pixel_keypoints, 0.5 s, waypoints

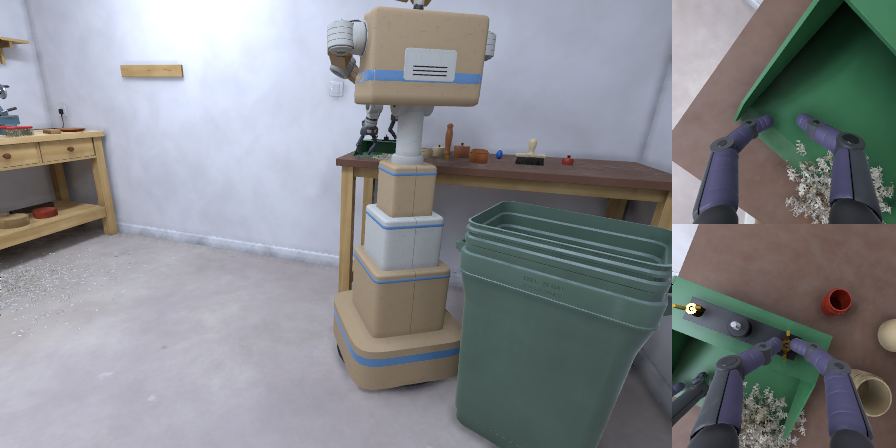R 317 -449 1879, 1 68 74, 100 4 -5, 8, tips 0 -10 145, 0 15 147. L 147 -361 1843, -13 80 58, 92 -11 37, 26, tips 0 23 146, 0 -20 146. Base. Camera 1116, 2 -95 -32

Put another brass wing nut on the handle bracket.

R562336507559368501562369500t500508496i500483494 L532360501533394502522394499t500505502i500493502 B500500500
